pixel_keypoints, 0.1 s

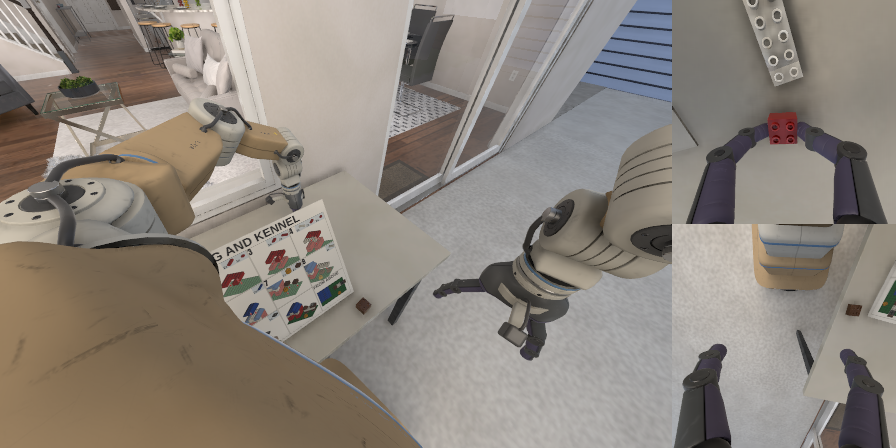R 247 164 384, 0 67 75, -74 -50 45, 126, tips 0 -74 146, 0 74 147. L -140 -13 824, 0 66 75, -37 -70 62, 25, tips 0 20 145, 0 -21 146. Base. Head 42 48. Camera 640, 0 -66 -75

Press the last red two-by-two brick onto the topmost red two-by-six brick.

R685594499690689500602601499 L457453469460487467462496478t500471485i500541476 E499500
